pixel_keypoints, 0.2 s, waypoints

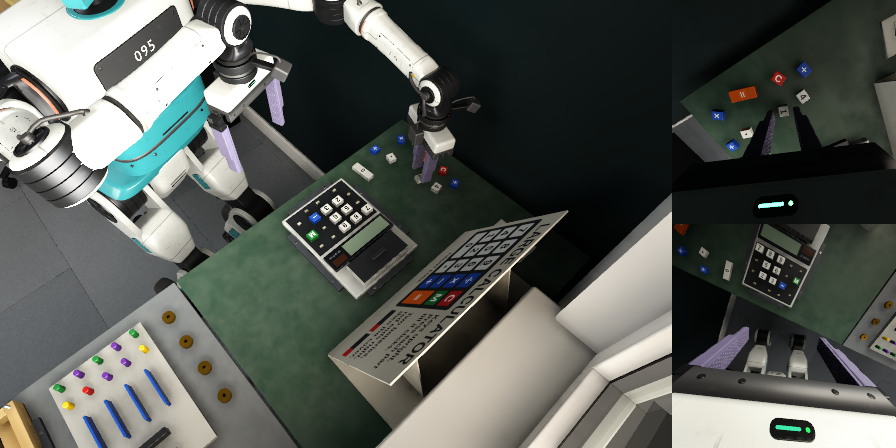R -153 -160 867, 3 52 85, -52 74 -43, 128. L 208 -130 1086, 3 53 85, 35 79 -50, 35. Base. Camera 905, -3 -52 -85

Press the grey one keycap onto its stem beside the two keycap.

R408304500 L590375513 B500500500
